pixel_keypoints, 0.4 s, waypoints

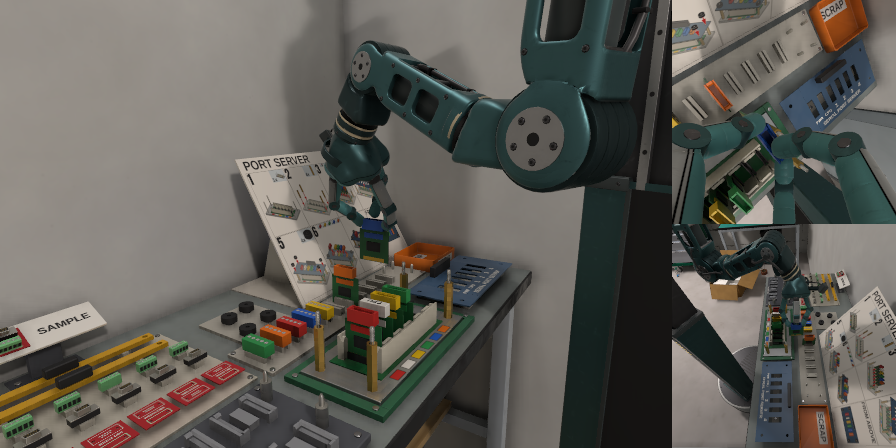R 67 -16 722, 32 73 60, 95 -24 -21, 23, tips 0 -28 152, -2 -1 139, -26 15 152. Base. Camera 320, -3 -98 -22

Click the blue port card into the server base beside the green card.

R546437391557532401576525405t500527487i500500500m533481480 B500500500
